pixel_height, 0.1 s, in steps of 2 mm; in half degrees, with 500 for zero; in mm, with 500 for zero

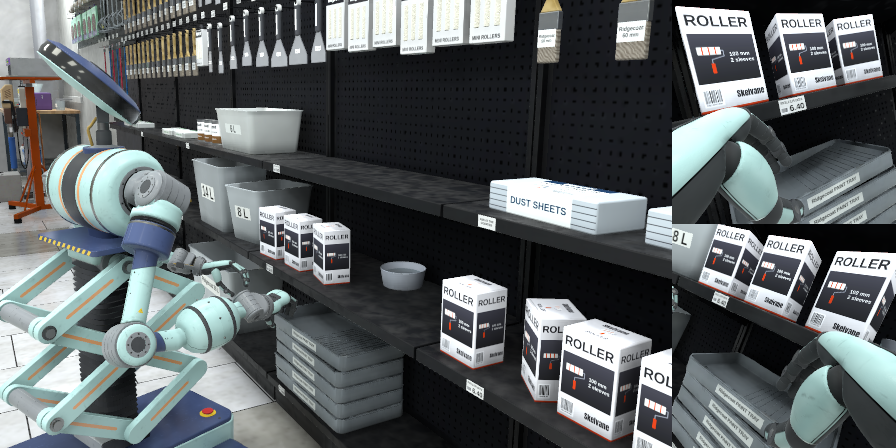R -162 630 1705, 9 81 58, 50 -54 68, 37, tips 14 21 124, 21 73 125, 4 73 125, -12 74 122. L -317 634 1985, 60 74 -30, -80 55 -26, 38, tips 15 -21 124, 21 -73 125, 4 -73 125, -12 -74 122. Camera 1008, 0 21 98, 100 0 0

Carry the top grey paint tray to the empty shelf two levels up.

R278323179500500500501t500500500i500500500m500500501r500500500 L237293177500500500501t500500500i500500500m500500500r500500500
